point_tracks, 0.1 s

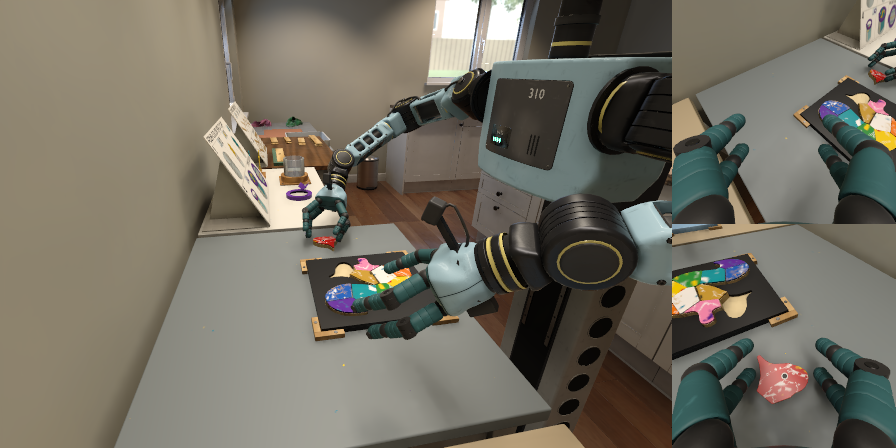R -34 20 890, -22 87 -45, -96 -11 25, 64, tips 19 -39 131, 19 41 131, -19 42 131, -19 -40 131. L 64 93 444, -71 36 60, 50 -35 79, 80, tips 19 48 131, 19 -48 131, -19 -48 131, -19 48 131. Base. Camera 422, 1 -91 -41
0: (332.1, 192.2, 0.943)
1: (337.4, 232.7, 0.879)
2: (306.5, 228.8, 0.900)
3: (0.019, -0.039, 0.131)
4: (0.019, 0.041, 0.131)
5: (-0.019, 0.042, 0.131)
6: (-0.019, -0.040, 0.131)
10: (474.3, 270.1, 0.371)
11: (398.6, 277.0, 0.483)
12: (368.8, 317.6, 0.404)
13: (0.019, 0.048, 0.131)
14: (0.019, -0.048, 0.131)
15: (-0.019, -0.048, 0.131)
16: (-0.019, 0.048, 0.131)
base: (0.000, 0.000, 0.000)

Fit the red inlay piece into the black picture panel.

0: (331.9, 196.2, 0.948)
1: (335.6, 236.4, 0.886)
2: (308.4, 233.0, 0.903)
3: (0.019, -0.034, 0.131)
4: (0.019, 0.036, 0.131)
5: (-0.019, 0.038, 0.131)
6: (-0.019, -0.035, 0.131)
10: (474.3, 270.0, 0.371)
11: (398.6, 276.9, 0.483)
12: (368.8, 317.6, 0.404)
